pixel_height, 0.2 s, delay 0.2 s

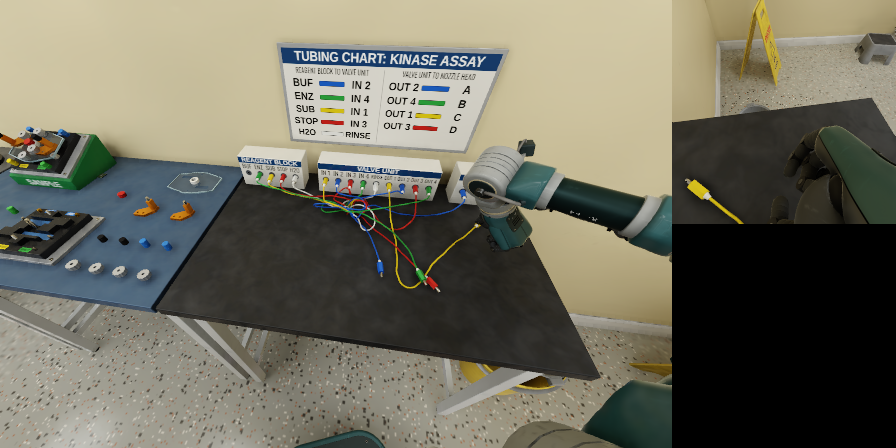R 364 436 389, 8 87 49, 74 28 -61, 11, tips 17 29 107, 18 65 108, 6 43 74, -10 40 63, -22 40 57. Base. Head -12 46. Camera 525, 0 72 69, 100 0 0

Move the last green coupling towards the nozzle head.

R470232090491579500499t500500500i499499500m500500500r500500503l500500501 B500500500
